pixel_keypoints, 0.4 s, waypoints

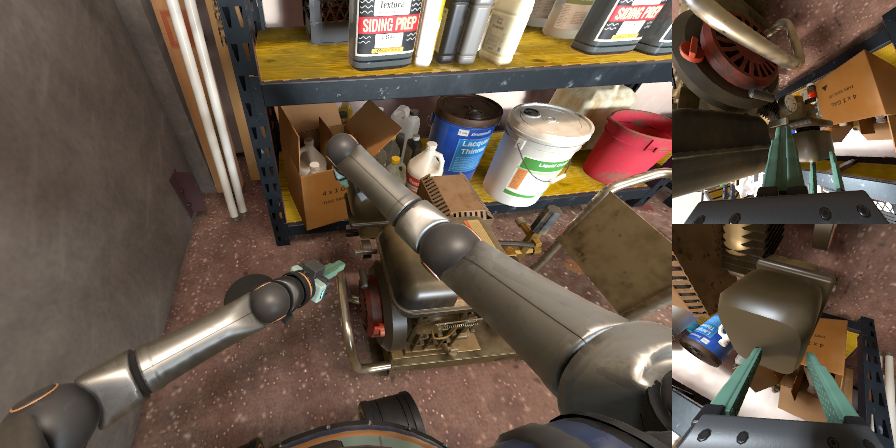R 62 -126 782, 22 9 97, -93 31 18, 65. L 7 101 671, 52 -15 84, -79 -45 42, 0. Camera 1039, 0 -68 -73

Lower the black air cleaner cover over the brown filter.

R514416505534427505508440504 L472585500498557502506565497
